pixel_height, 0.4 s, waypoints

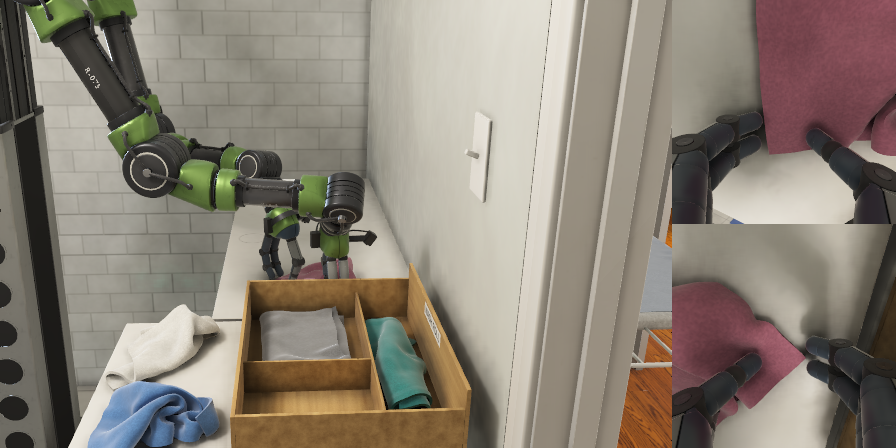R 0 579 1273, -1 100 5, 25 5 -97, 39, tips 0 -28 145, 12 27 146, -12 27 147. L -105 581 1364, 3 100 -3, 67 -4 -74, 39, tips 0 28 146, 12 -27 147, -12 -28 147. Base. Camera 602, 0 32 95, 100 -1 0

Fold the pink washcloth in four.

R332292020508501503501t500500500i500500501m500500501 L283274018502499502499t500500499i500500500m500500500 B500500500
